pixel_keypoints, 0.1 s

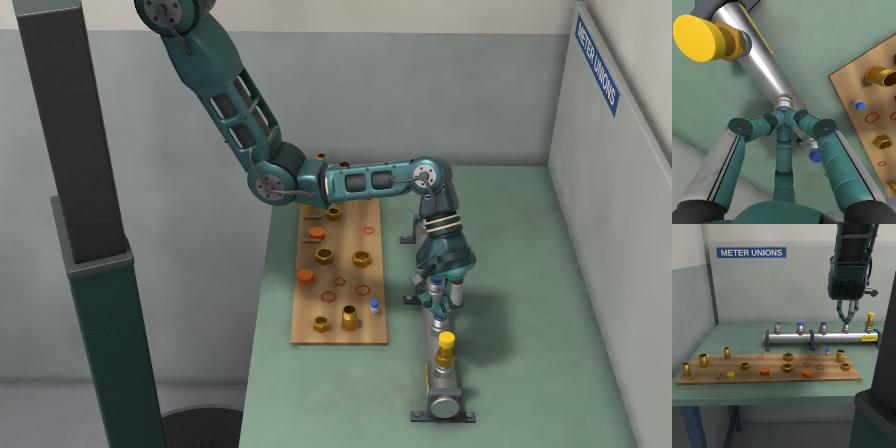R 184 144 1509, 0 80 60, -42 -54 73, 0, tips 0 -8 153, 7 4 154, -7 4 153. Base. Camera 1960, 0 -80 -60

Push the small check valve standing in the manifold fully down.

R609548504606633504601623504t500507497i489494494m510494495 B500500500
